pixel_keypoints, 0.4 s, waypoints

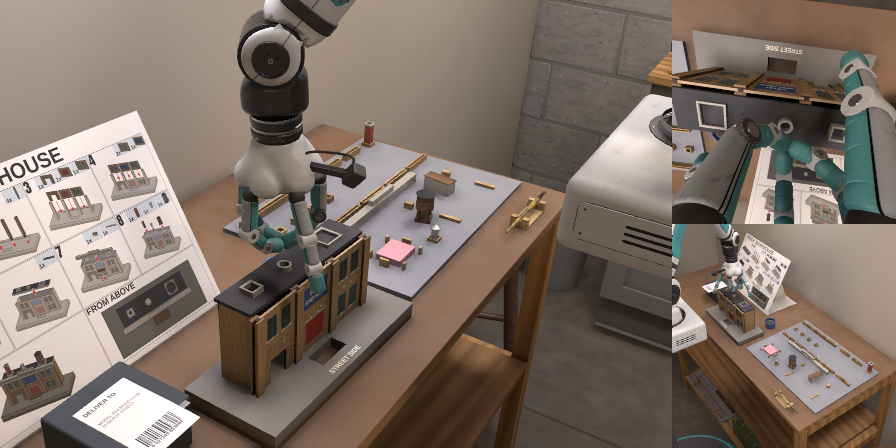R -65 25 986, 2 85 52, -99 10 -13, 1, tips 0 -2 137, 87 -28 147, 7 9 135, -7 9 135, -88 -29 145. Base. Camera 690, 4 -87 -49

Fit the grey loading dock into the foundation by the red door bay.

R444394503456522502443524503t500512493i490504504m497496501r502497502l516505505 B500500500
